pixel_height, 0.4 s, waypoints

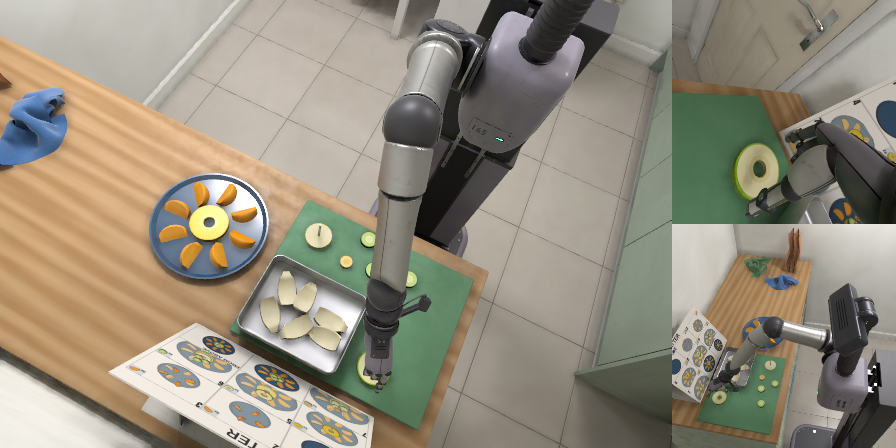R 175 959 139, 0 100 -2, -3 -2 -100, 59, tips 12 -9 104, 13 87 104, 5 37 62, -8 34 56. Base. Camera 1016, 9 90 42, 100 -10 0

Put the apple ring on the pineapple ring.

R373366023500500500499t500500500i500500500m500500500r500500499 B500500500
